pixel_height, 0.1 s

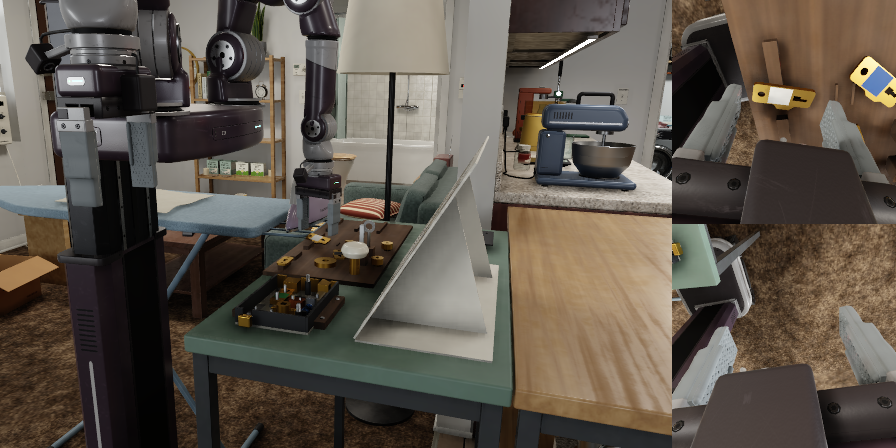R -234 104 565, 1 100 1, -20 1 -98, 94. L -37 307 1170, 0 100 0, 82 0 -57, 73. Base. Camera 352, 0 25 97, 100 -1 0

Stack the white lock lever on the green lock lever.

R117184248 L316230034500500500500 B500500500
